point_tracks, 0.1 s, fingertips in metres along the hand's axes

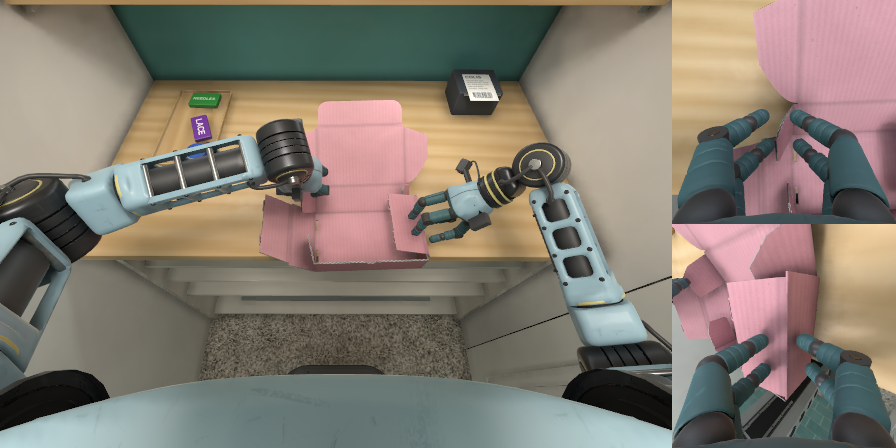R 178 4 595, -62 42 67, 78 28 55, 28, tips 19 -23 130, 19 21 130, -19 32 130, -19 -23 130. L -65 -82 616, 2 6 100, 100 0 -2, 20, tips 19 13 131, 19 -23 132, -19 -18 131, -19 18 131. Base. Head 0 60. Camera 585, 0 -50 -86
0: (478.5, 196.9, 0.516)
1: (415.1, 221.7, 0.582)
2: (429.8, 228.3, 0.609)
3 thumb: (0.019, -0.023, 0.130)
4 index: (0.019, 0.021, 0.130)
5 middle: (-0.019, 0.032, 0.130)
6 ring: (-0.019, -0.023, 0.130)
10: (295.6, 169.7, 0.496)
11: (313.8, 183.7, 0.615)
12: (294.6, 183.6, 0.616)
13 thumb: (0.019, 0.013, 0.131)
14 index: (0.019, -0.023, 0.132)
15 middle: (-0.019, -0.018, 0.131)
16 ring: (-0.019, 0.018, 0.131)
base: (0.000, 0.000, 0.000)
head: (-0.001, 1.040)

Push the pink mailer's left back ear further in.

0: (478.2, 197.3, 0.517)
1: (416.6, 222.7, 0.586)
2: (428.4, 228.0, 0.607)
3 thumb: (0.019, -0.019, 0.129)
4 index: (0.019, 0.016, 0.128)
5 middle: (-0.019, 0.026, 0.129)
6 ring: (-0.019, -0.015, 0.128)
10: (296.7, 171.4, 0.510)
11: (311.9, 184.7, 0.630)
12: (298.0, 184.7, 0.630)
13 thumb: (0.019, 0.007, 0.131)
14 index: (0.019, -0.017, 0.132)
15 middle: (-0.019, -0.013, 0.131)
16 ring: (-0.019, 0.013, 0.131)
